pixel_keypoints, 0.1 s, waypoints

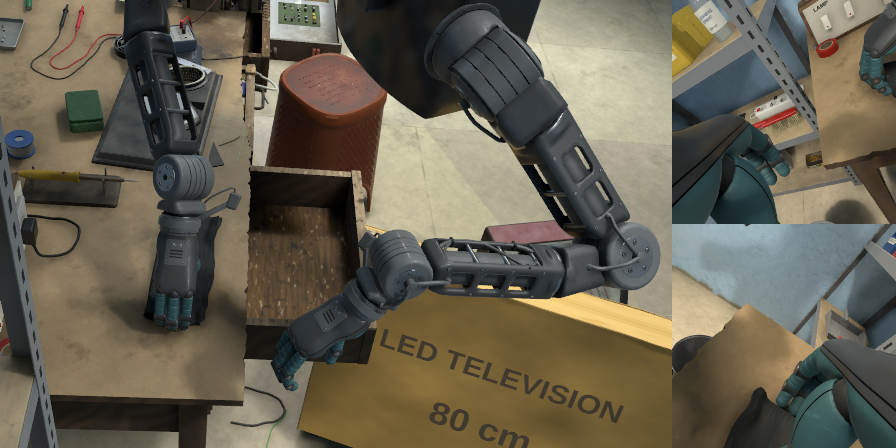R -250 140 1428, -13 70 70, -1 70 -71, 41, tips 15 18 124, 21 74 126, 4 75 125, -13 75 122. L -40 203 1274, -13 70 70, 90 -21 38, 55, tips 15 -12 124, 21 -82 126, 4 -82 125, -13 -82 121. Base. Camera 1870, 13 -70 -70

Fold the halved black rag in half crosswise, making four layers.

R348551504349608501345643506t500505500i500494500m500495500r500495500 L481628501497695501447717500t500501500i500500499m500500500r500500500 B500500500
